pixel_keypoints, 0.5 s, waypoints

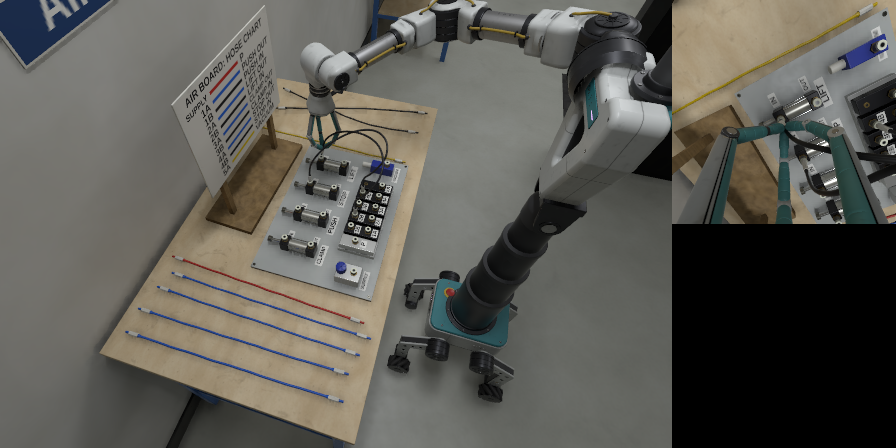R -43 -255 1228, 1 56 83, 26 80 -54, 3, tips 0 -6 200, 9 4 200, -7 4 200. Base. Camera 1841, -1 -56 -83

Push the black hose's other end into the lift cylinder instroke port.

R483342508485383505486387509t500506498i492496497m508495496 B500500500
